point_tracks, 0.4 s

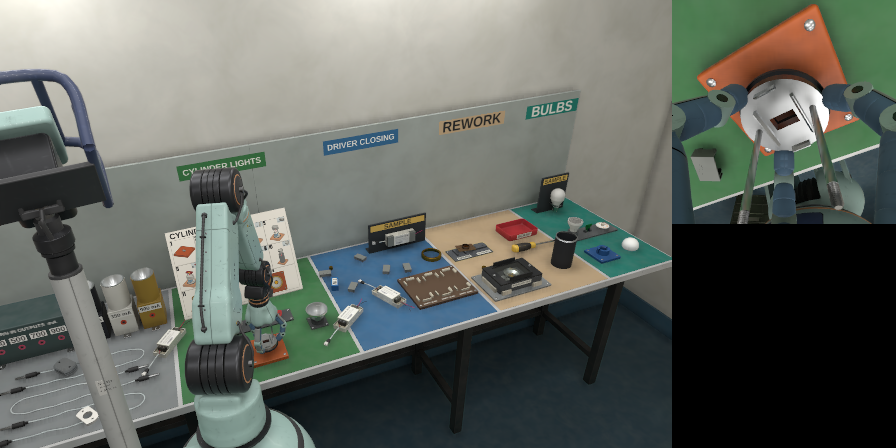R -214 355 1498, 5 87 49, 77 28 -57, 60, tips 0 -38 146, 33 20 146, -33 19 146. Base. Camera 1082, -5 -87 -49
0: (259.6, 308.5, 1.439)
1: (255.6, 334.1, 1.521)
2: (273.9, 345.0, 1.475)
3: (0.000, -0.038, 0.146)
4: (0.033, 0.020, 0.146)
5: (-0.033, 0.019, 0.146)
base: (0.000, 0.000, 0.000)

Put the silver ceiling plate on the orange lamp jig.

0: (259.8, 308.8, 1.440)
1: (257.5, 335.3, 1.518)
2: (272.2, 344.3, 1.480)
3: (0.001, -0.021, 0.141)
4: (0.012, 0.006, 0.138)
5: (-0.013, 0.007, 0.139)
